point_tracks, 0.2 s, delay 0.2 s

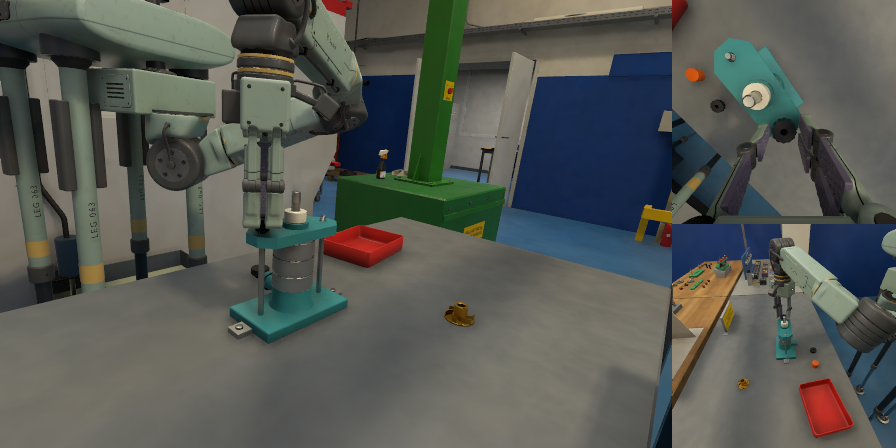R -91 -20 461, -7 96 26, 19 27 -94, 37. Base. Camera 273, 7 -96 -27
0: (264.1, 106.2, 0.429)
1: (261.7, 202.2, 0.488)
2: (262.0, 212.9, 0.434)
base: (0.000, 0.000, 0.000)

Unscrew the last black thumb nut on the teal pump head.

0: (263.8, 106.7, 0.429)
1: (279.3, 205.1, 0.482)
2: (242.7, 210.6, 0.441)
